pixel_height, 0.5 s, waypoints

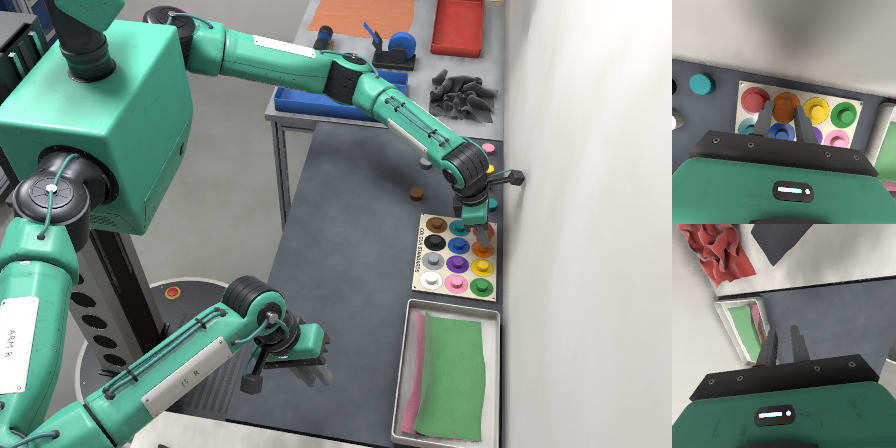R -34 940 493, 42 91 -7, -89 42 16, 20. L 319 1040 886, 34 94 -6, -18 0 -98, 31. Base. Camera 1092, 0 75 66, 100 0 0

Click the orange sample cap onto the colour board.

R317377151 L484239040500500500494 B500500500
